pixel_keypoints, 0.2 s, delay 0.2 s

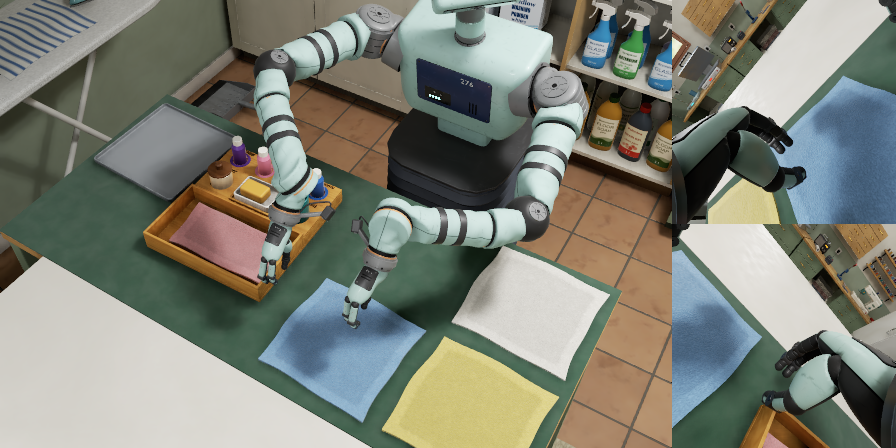R -117 98 1553, 2 67 74, -53 64 -56, 28, tips 12 19 104, 18 60 106, 4 60 105. L 44 172 1483, 1 67 74, 53 -63 56, 28, tips 13 -19 104, 18 -59 105, 3 -60 105. Base. Camera 1333, -2 -67 -74

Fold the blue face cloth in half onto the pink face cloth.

R436513500448560499435580501i500500500m500500500 L521572500528615501514644499t500500500i500500500m500500500 B500566500
